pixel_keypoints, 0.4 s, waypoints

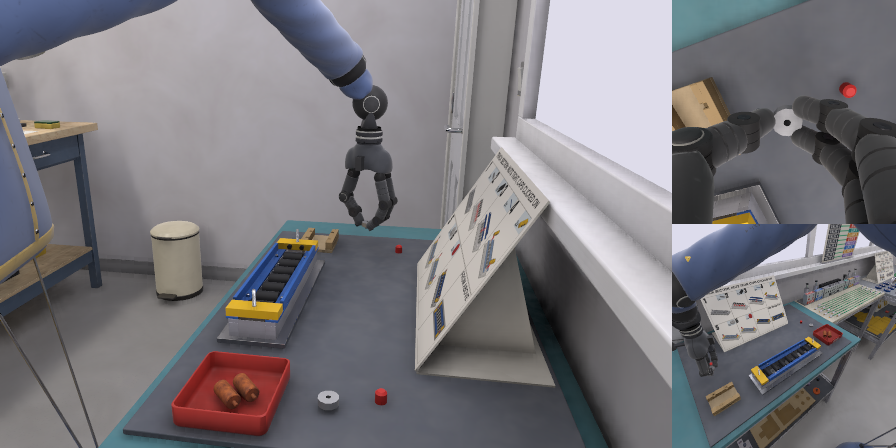R 72 -12 1234, -1 95 30, 86 16 -48, 14, tips 0 -19 176, 15 17 177, -15 18 178. Base. Camera 442, 1 -95 -30

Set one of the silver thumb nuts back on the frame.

R506394449500473447509475454t500511496i500493497m500490496 B500500500
